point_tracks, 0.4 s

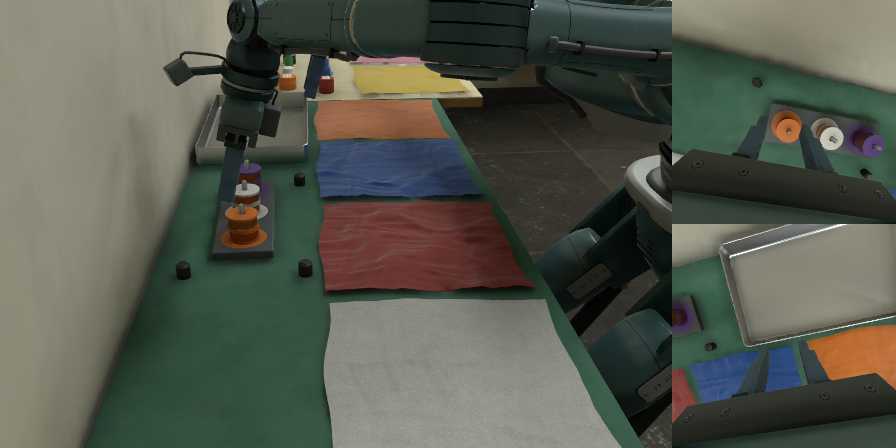R -45 -243 1240, -24 87 42, -5 -44 90, 40. L -137 -52 890, -24 88 42, -5 -44 90, 45. Base. Camera 449, -1 -89 -45
0: (325.6, 18.7, 1.189)
1: (309.9, 90.8, 1.213)
2: (309.5, 81.7, 1.266)
10: (245.4, 92.2, 0.840)
11: (230.1, 172.3, 0.919)
12: (225.4, 192.2, 0.861)
base: (0.000, 0.000, 0.000)

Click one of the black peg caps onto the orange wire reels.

10: (200.0, 107.6, 0.794)
11: (187.5, 192.3, 0.868)
12: (180.9, 210.8, 0.820)
